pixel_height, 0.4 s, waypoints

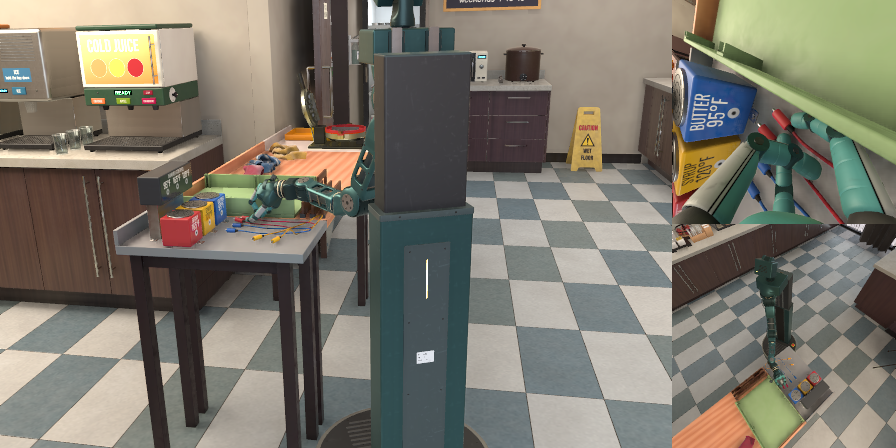R -310 625 2096, -66 69 28, 64 72 -27, 28, tips 0 30 107, 16 9 152, -16 9 152. Base. Camera 645, -1 30 95, 100 2 0

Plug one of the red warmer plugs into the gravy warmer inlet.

R249216014500500500506t500500500i503502500m496503501 B500500500
